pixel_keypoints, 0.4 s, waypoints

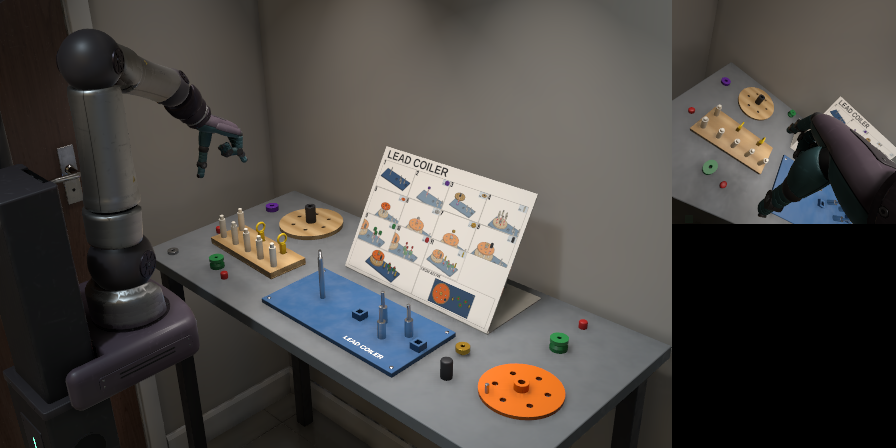R -251 -131 1777, 5 90 44, 73 -33 59, 72, tips 15 -12 123, 16 105 124, 6 44 74, -10 40 67, -22 39 60. Base. Camera 1733, -5 -90 -44

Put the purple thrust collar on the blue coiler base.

R382334499372419501402403498t500500500i500500500m500500500r500500500l501500500 B489546499
